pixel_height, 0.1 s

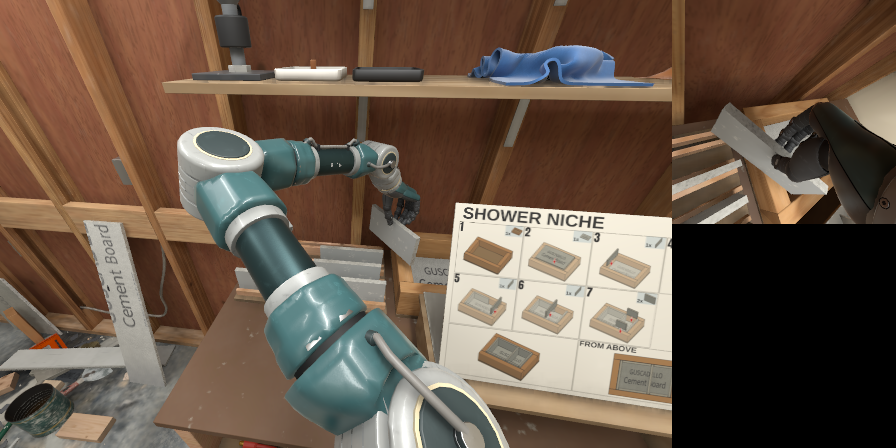R 160 378 599, 0 100 0, 81 0 59, 9, tips 15 35 125, 21 60 125, 4 58 125, -13 55 122, -27 55 109. Base. Head -66 33. Camera 601, 0 55 84, 100 0 0

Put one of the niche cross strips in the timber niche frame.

R413221222500517499491t498508498i500495498m500497499r500499500l500500500 B500500500 E500500
